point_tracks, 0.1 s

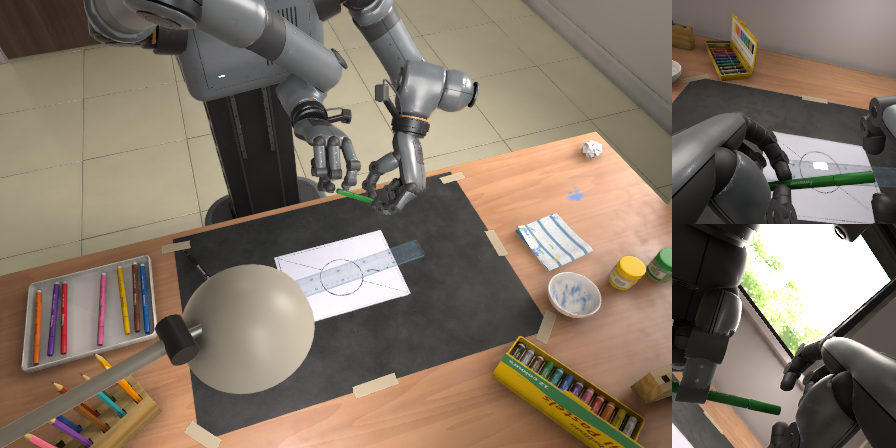R 0 -52 799, 7 100 -1, 36 -4 -93, 18, tips 17 23 107, 26 71 109, 6 44 75, -13 41 66. L 65 -34 854, -66 65 39, -56 -76 32, 0, tips 17 -36 107, 24 -53 109, 6 -45 63, -14 -43 56. Camera 741, -1 -62 -79
0: (330.0, 118.6, 0.800)
1: (330.7, 192.3, 0.816)
2: (339.0, 190.0, 0.781)
3: (0.017, 0.023, 0.107)
4: (0.026, 0.071, 0.109)
5: (0.006, 0.044, 0.075)
6: (-0.013, 0.041, 0.066)
10: (421.0, 156.1, 0.807)
11: (368.3, 199.6, 0.858)
12: (375.0, 208.1, 0.851)
13: (0.017, -0.036, 0.107)
14: (0.024, -0.053, 0.109)
15: (0.006, -0.045, 0.063)
16: (-0.014, -0.043, 0.056)

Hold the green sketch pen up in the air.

0: (337.9, 123.0, 0.814)
1: (337.5, 195.4, 0.826)
2: (344.9, 193.2, 0.793)
4: (0.025, 0.066, 0.109)
10: (421.2, 156.1, 0.808)
11: (368.4, 199.6, 0.858)
12: (375.1, 208.1, 0.851)
13: (0.019, -0.042, 0.104)
14: (0.024, -0.046, 0.104)
15: (0.006, -0.045, 0.064)
16: (-0.013, -0.043, 0.056)
